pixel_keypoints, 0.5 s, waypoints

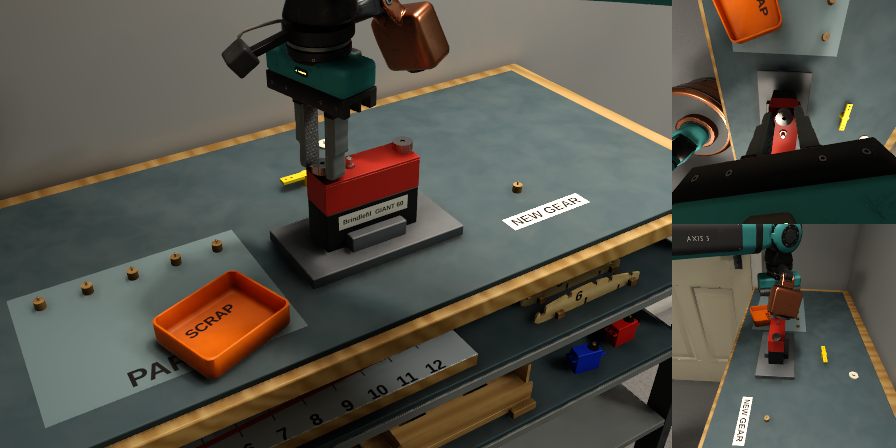R -14 -68 791, 2 83 56, -71 -39 59, 29. Camera 520, -2 -83 -56

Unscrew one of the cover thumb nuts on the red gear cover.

R480242500500408510470399490
